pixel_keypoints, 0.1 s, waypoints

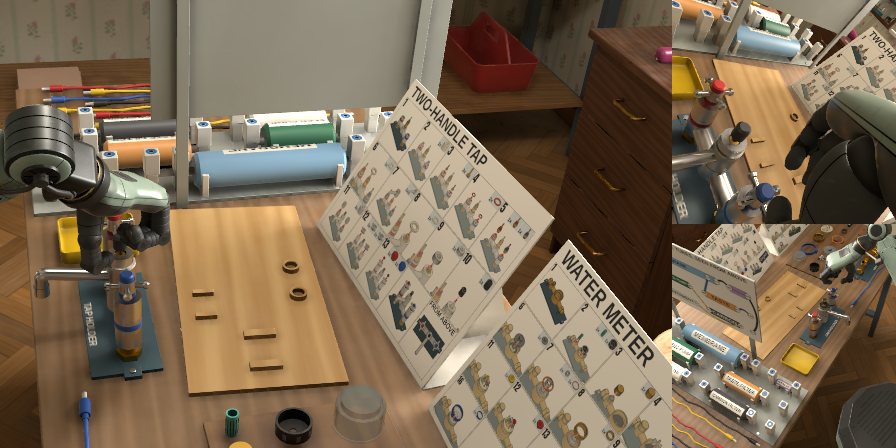R -274 44 1261, -7 82 57, 58 -43 69, 17, tips 22 31 129, 23 82 131, 7 52 89, -13 48 80. Base. Camera 929, 9 -83 -55

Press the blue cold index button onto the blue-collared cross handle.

R261412472250545471282526473t500493500i499506499m500500500r500500499 B499500500
